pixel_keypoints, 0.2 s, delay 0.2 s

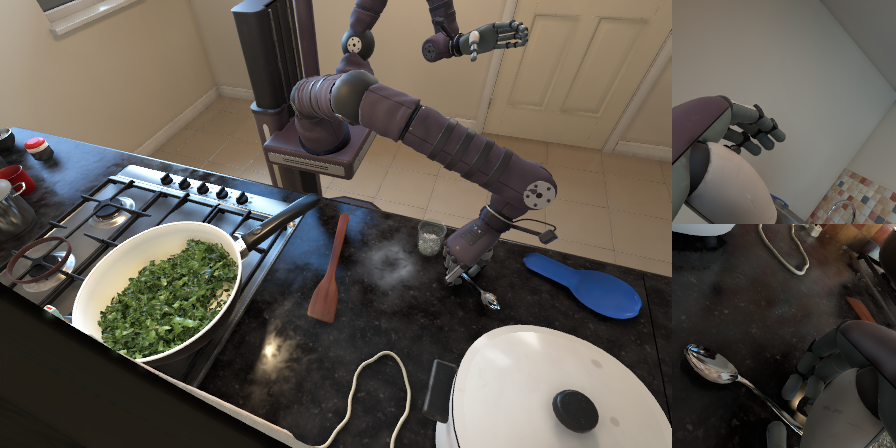R 284 124 782, 7 67 74, -87 40 -29, 10, tips 16 23 122, 16 61 123, 6 35 80, -8 32 70, -22 32 63. L 436 -484 949, 9 67 -74, -87 41 27, 114, tips 15 24 137, 21 -109 141, 4 -109 141, -13 -110 136, -28 -111 118. Camera 1587, -7 -67 -74

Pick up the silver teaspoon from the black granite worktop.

R638532501630579500623585503t501505500i501492500m500500500r500500500l500500500 L642214500635252500684211500
